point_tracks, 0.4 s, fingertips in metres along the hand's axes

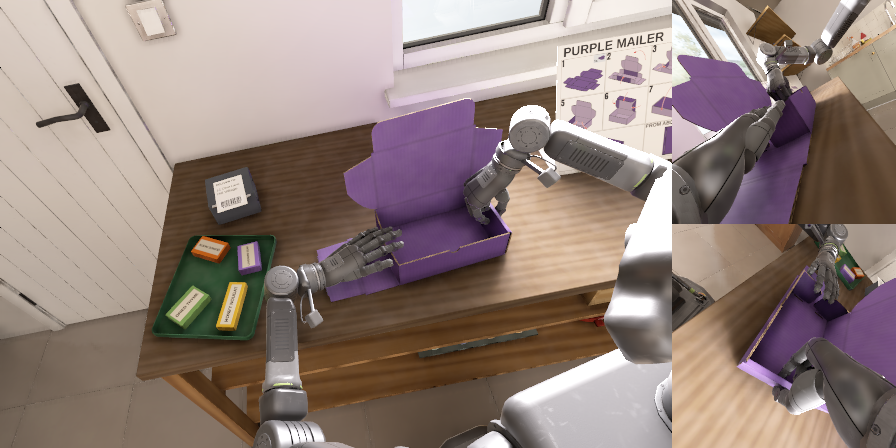R 341 -14 901, 38 56 74, -90 40 16, 3, tips 16 32 123, 17 55 125, 6 44 70, -10 41 62, -22 40 56. L 93 113 912, 72 28 64, -57 77 30, 27, tips 56 -104 74, 27 -139 102, 4 -153 102, -20 -143 99, -40 -122 85. Base. Camera 770, -14 -64 -75
0: (482.5, 182.5, 0.813)
1: (493.7, 214.6, 0.899)
2: (483.8, 218.8, 0.903)
3 thumb: (0.016, 0.032, 0.123)
4 index: (0.017, 0.055, 0.125)
5 middle: (0.006, 0.044, 0.070)
6 ring: (-0.010, 0.041, 0.062)
7 little: (-0.022, 0.040, 0.056)
10: (338.3, 261.4, 0.836)
11: (370.1, 280.9, 0.919)
12: (382.6, 265.5, 0.906)
13 thumb: (0.056, -0.104, 0.074)
14 index: (0.027, -0.139, 0.102)
15 middle: (0.004, -0.153, 0.102)
16 ring: (-0.020, -0.143, 0.099)
17 little: (-0.040, -0.122, 0.085)
base: (0.000, 0.000, 0.000)

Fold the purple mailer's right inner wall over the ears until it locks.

0: (483.2, 182.8, 0.812)
1: (494.5, 214.7, 0.898)
2: (485.8, 218.4, 0.902)
3 thumb: (0.017, 0.046, 0.119)
4 index: (0.019, 0.039, 0.119)
5 middle: (0.006, 0.044, 0.069)
7 little: (-0.021, 0.040, 0.056)
10: (342.8, 266.1, 0.852)
11: (372.5, 287.0, 0.934)
12: (382.8, 275.1, 0.926)
13 thumb: (0.055, -0.104, 0.074)
14 index: (0.026, -0.138, 0.104)
15 middle: (0.004, -0.153, 0.101)
16 ring: (-0.018, -0.143, 0.099)
